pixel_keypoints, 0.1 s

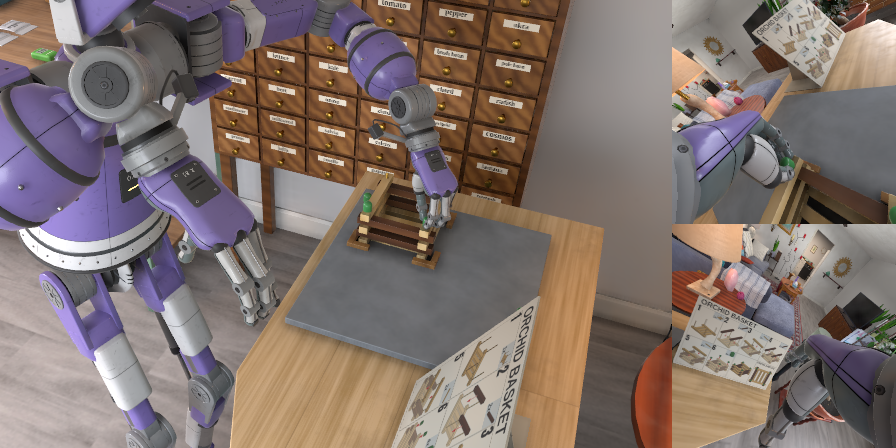R -116 55 715, -2 78 63, 81 39 -45, 96, tips 15 -12 123, 21 106 124, 4 106 125, -13 107 122. L 177 -10 1321, -2 79 61, -48 -54 69, 9, tips 15 -35 124, 24 -59 125, 6 -59 124, -11 -44 55. Base. Camera 927, 3 -78 -63

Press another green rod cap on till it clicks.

R381436499 L596414501587487499593495504t501498500i500500500m500500500r500500500 B500500500
